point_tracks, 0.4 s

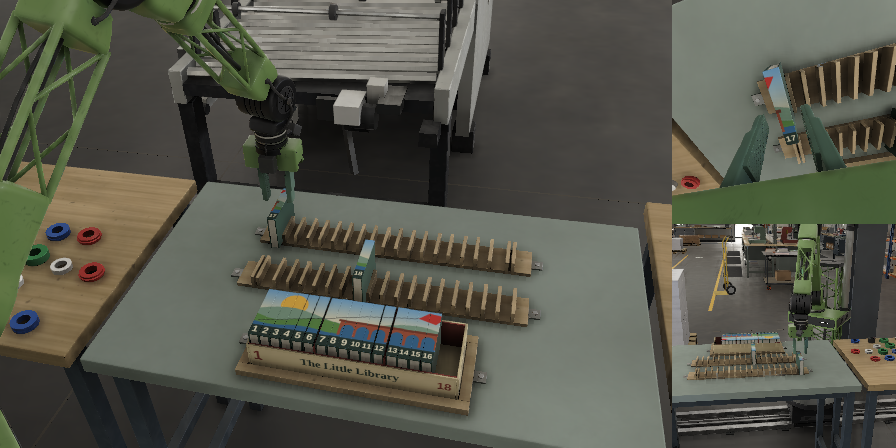R -120 -53 1453, 5 79 61, 96 12 -24, 42. Base. Camera 933, -6 -79 -61
0: (272.0, 149.2, 1.380)
1: (264.4, 196.2, 1.461)
2: (292.3, 199.4, 1.446)
base: (0.000, 0.000, 0.000)

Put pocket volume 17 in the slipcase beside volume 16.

0: (273.2, 156.1, 1.391)
1: (265.5, 202.4, 1.472)
2: (293.3, 205.6, 1.457)
